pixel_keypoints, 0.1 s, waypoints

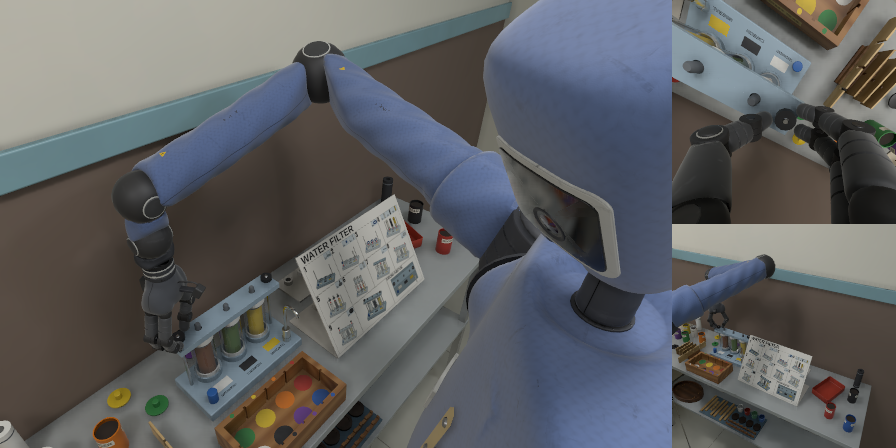R -348 239 958, -2 81 58, -22 57 -79, 30, tips 0 -27 177, 15 25 178, -15 25 178. Base. Camera 1822, 2 -81 -58

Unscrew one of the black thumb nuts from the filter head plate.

R331602499351653491333669508t500501500i500499500m500499500 B500500500
